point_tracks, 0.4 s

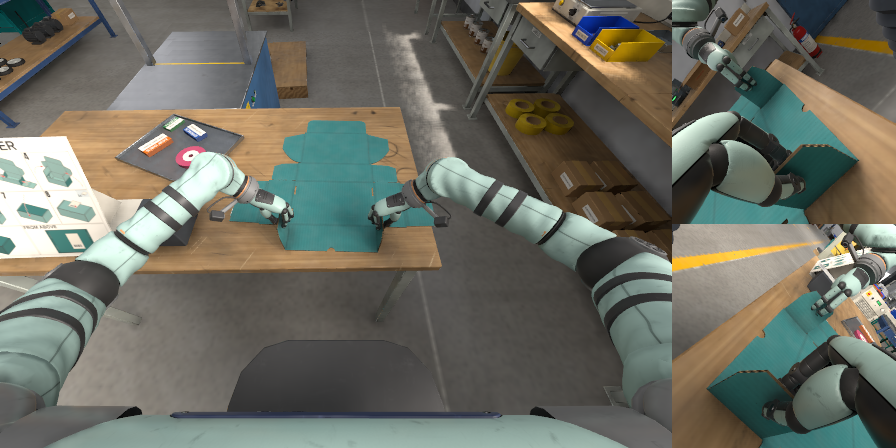R 114 5 643, -6 54 84, -100 -6 -4, 0, tips 13 32 104, 17 42 105, 3 43 105. L -142 -2 648, 7 55 83, -100 1 7, 0, tips 13 -33 104, 19 -44 105, 3 -44 105. Base. Head 0 52. Camera 1403, -1 -55 -84
0: (390.9, 195.2, 0.542)
1: (383.0, 225.0, 0.643)
2: (375.3, 224.5, 0.642)
3: (0.013, 0.032, 0.104)
4: (0.017, 0.042, 0.105)
5: (0.003, 0.043, 0.105)
10: (266.8, 192.1, 0.548)
11: (276.7, 222.2, 0.649)
12: (284.2, 222.1, 0.647)
13: (0.013, -0.033, 0.104)
14: (0.019, -0.044, 0.105)
15: (0.003, -0.044, 0.105)
base: (0.000, 0.000, 0.000)
head: (0.000, 0.908)

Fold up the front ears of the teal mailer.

0: (388.1, 195.1, 0.542)
1: (380.9, 224.9, 0.642)
2: (373.2, 224.4, 0.642)
3: (0.014, 0.045, 0.099)
4: (0.017, 0.033, 0.102)
5: (0.003, 0.039, 0.103)
10: (264.2, 192.3, 0.549)
11: (274.6, 222.4, 0.649)
12: (282.1, 222.3, 0.648)
13: (0.015, -0.047, 0.099)
14: (0.017, -0.035, 0.101)
15: (0.004, -0.039, 0.102)
base: (0.000, -0.009, 0.016)
head: (-0.002, 0.905)
